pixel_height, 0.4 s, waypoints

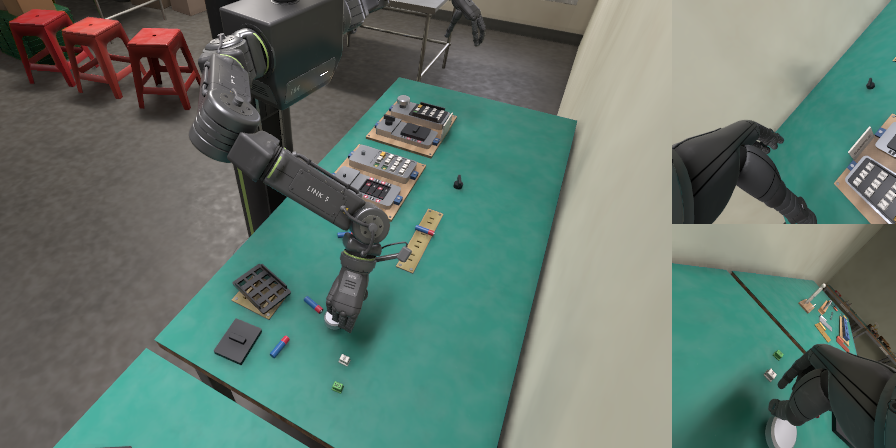R 34 698 417, 0 100 1, -36 0 -93, 7, tips 12 25 104, 13 54 105, 5 36 62, -9 34 55, -18 33 50. L 383 499 1267, 0 100 0, -79 0 62, 81, tips 13 10 103, 18 -89 104, 3 -90 105, -11 -90 102, -24 -88 86. Base. Camera 763, 0 72 70, 100 0 0

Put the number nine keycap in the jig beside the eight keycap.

R343352035499512500499t500500500i500499500m500500500r500500500l500500500 L461037264500500500500 B500500500
